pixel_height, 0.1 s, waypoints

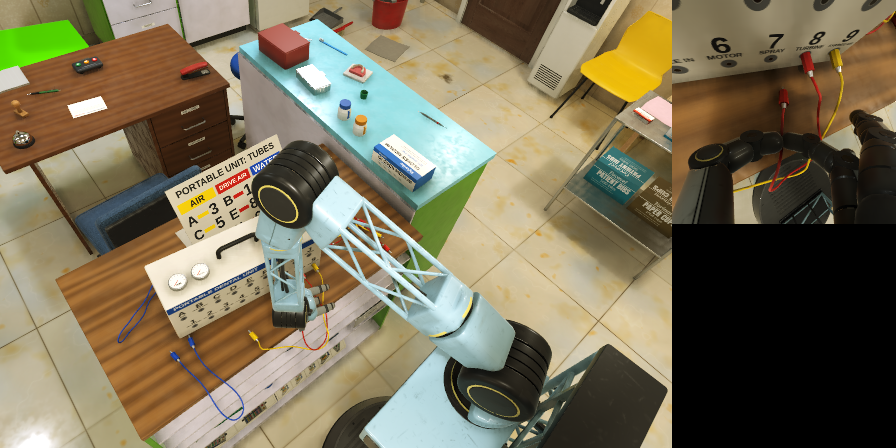R 6 1264 601, 9 87 48, 94 -24 26, 0, tips 0 -13 158, 30 94 177, 0 6 163, -30 94 176. Base. Camera 1303, 8 80 59, 100 -9 0

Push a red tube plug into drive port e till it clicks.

R297311050503473495500t500514492i500499501m500475481r500500500 B500500500
